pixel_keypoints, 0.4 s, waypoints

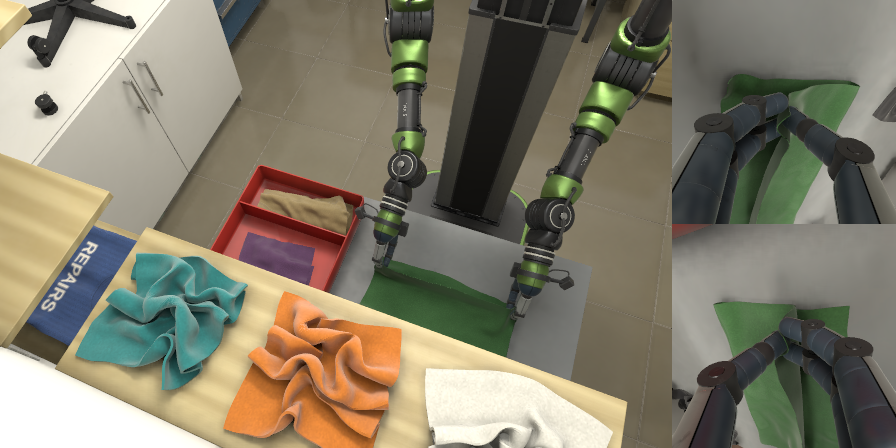R 108 90 1222, -9 78 62, 44 -52 73, 0, tips 0 -4 147, 12 5 147, -12 5 148. L 402 198 1137, -9 78 62, -30 57 -77, 0, tips 0 6 146, 12 -5 148, -12 -5 148. Base. Camera 1183, -8 -48 -88

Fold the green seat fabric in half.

R555490528546553523548546523t500512495i500491496m500490496 L694564530676627524677619524t500488495i500510495m500511495
